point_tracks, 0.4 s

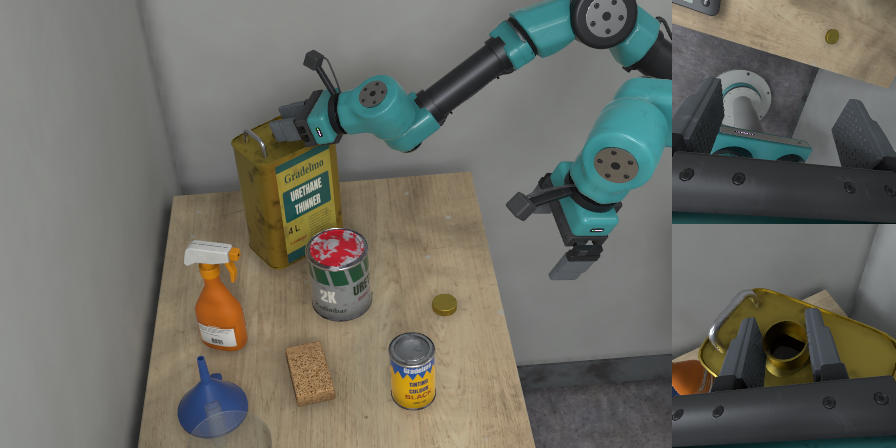R -89 -173 1705, -88 10 47, 31 -64 71, 36. L 282 18 1290, -27 58 77, -19 -82 55, 94. Camera 1259, -8 -76 -65
0: (345.1, 111.8, 1.649)
1: (277.7, 131.5, 1.685)
2: (288.9, 113.1, 1.725)
10: (595.8, 180.7, 1.197)
11: (539.0, 201.9, 1.321)
12: (566.3, 274.2, 1.259)

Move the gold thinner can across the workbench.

0: (395.2, 99.7, 1.661)
1: (331.3, 110.9, 1.715)
2: (335.5, 104.6, 1.728)
10: (596.1, 180.5, 1.197)
11: (539.2, 201.8, 1.321)
12: (566.5, 274.0, 1.258)
